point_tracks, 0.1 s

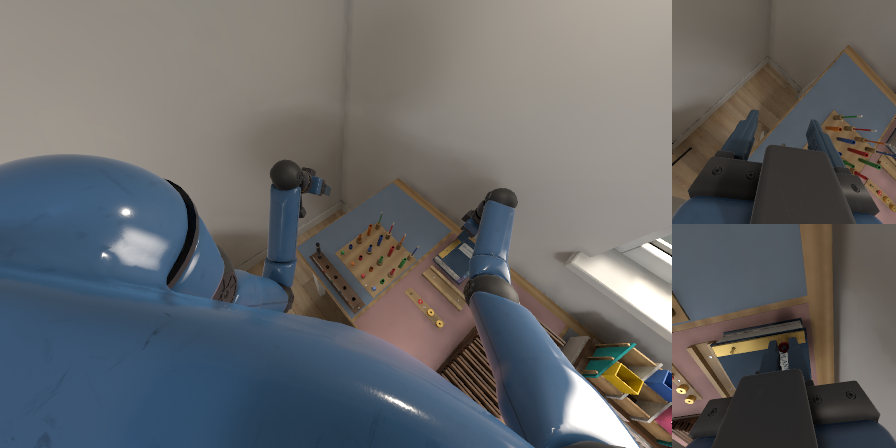R 484 47 849, 0 52 86, 80 -51 31, 15. L -65 -119 761, 24 0 97, 95 22 -24, 70. Base. Camera 1595, 0 -52 -86
0: (480.3, 218.5, 0.746)
1: (459.9, 237.9, 0.843)
2: (465.7, 232.9, 0.854)
10: (302.1, 182.0, 0.645)
11: (328.2, 190.6, 0.750)
12: (303.7, 185.7, 0.772)
base: (0.000, 0.000, 0.000)

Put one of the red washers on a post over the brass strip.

0: (479.8, 219.2, 0.747)
1: (460.0, 238.0, 0.846)
2: (464.6, 234.0, 0.854)
10: (302.1, 182.0, 0.644)
11: (328.2, 190.6, 0.750)
12: (303.6, 185.7, 0.771)
